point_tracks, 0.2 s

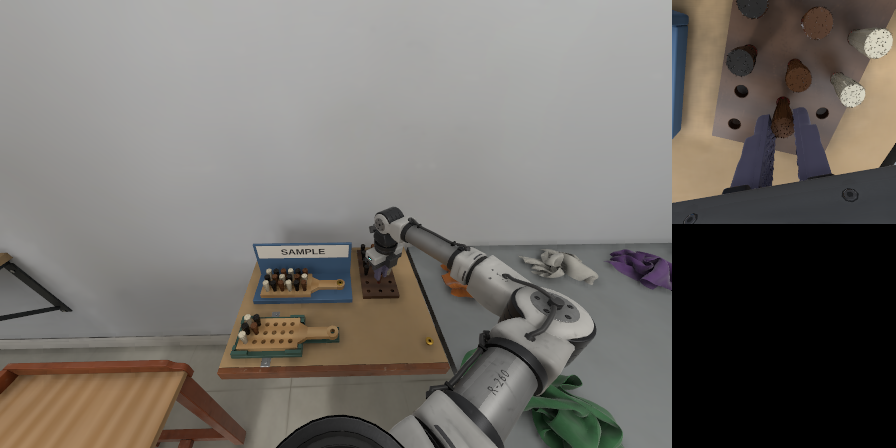R 150 169 752, 1 80 60, 86 -32 41, 17. Base. Camera 646, 0 -80 -60
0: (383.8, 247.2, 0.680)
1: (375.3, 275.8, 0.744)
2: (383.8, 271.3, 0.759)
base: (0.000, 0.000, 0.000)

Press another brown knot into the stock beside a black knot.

0: (385.0, 237.3, 0.653)
1: (378.0, 266.8, 0.721)
2: (382.8, 264.3, 0.730)
